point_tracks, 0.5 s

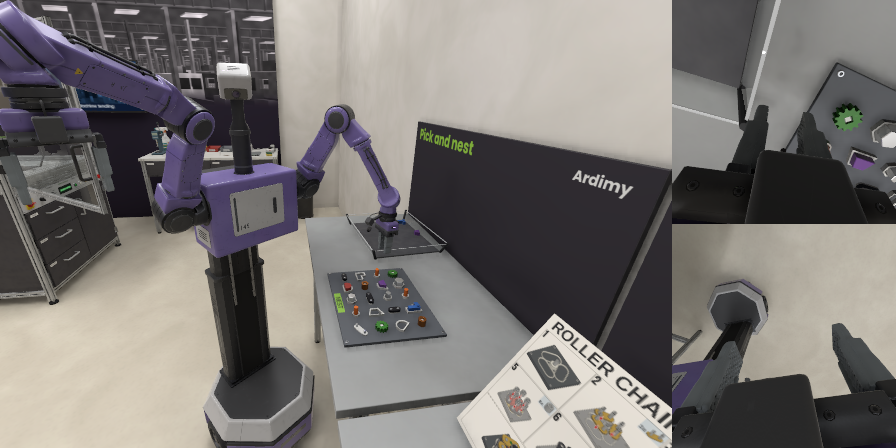R -437 -57 496, -1 92 39, -71 26 -65, 94. L 194 96 1209, -2 93 38, 37 36 -86, 32. Base. Camera 1515, 1 -92 -39
0: (41.6, 109.8, 0.449)
1: (109.8, 181.9, 0.533)
2: (19.7, 195.1, 0.458)
10: (386.2, 219.0, 1.163)
11: (387.0, 249.9, 1.186)
12: (380.4, 244.3, 1.231)
base: (0.000, 0.000, 0.000)

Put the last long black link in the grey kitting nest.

0: (41.7, 109.7, 0.449)
1: (109.9, 181.9, 0.533)
2: (19.8, 195.1, 0.458)
10: (379.3, 204.3, 1.323)
11: (382.2, 231.0, 1.355)
12: (372.2, 227.9, 1.384)
